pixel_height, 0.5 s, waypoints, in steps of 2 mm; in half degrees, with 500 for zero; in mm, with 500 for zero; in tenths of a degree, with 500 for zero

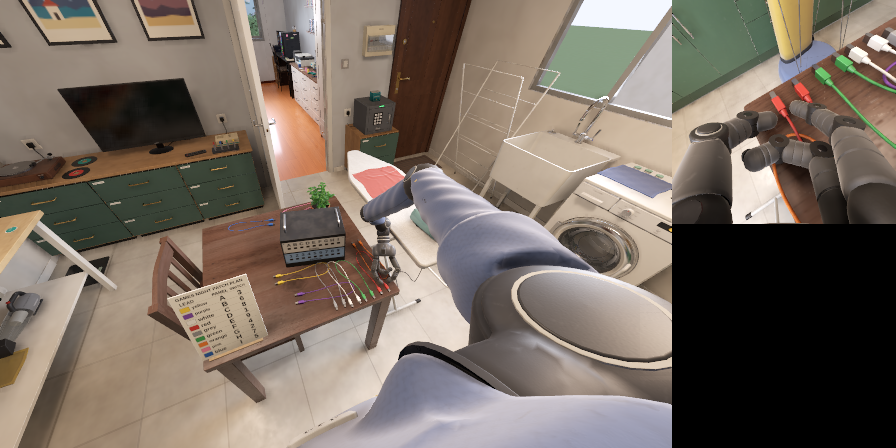R 229 964 624, 2 66 -75, -96 22 17, 0, tips 0 -20 168, 15 17 179, -15 -25 119. Base. Camera 1732, 0 69 72, 100 0 0

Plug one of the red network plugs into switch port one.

R386283383500500500500t500500500i500500500m500500500
